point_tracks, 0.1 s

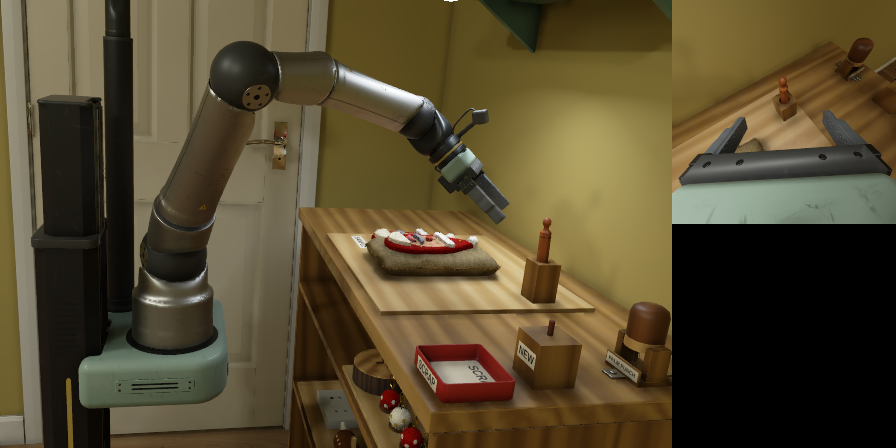R 293 -28 1132, 67 74 -4, -31 23 -92, 110. Camera 404, 7 -96 -25
0: (452.8, 158.3, 1.137)
1: (500.6, 200.5, 1.192)
2: (495.6, 215.4, 1.072)

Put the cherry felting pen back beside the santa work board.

0: (448.7, 152.7, 1.137)
1: (496.6, 195.3, 1.192)
2: (491.2, 209.5, 1.072)
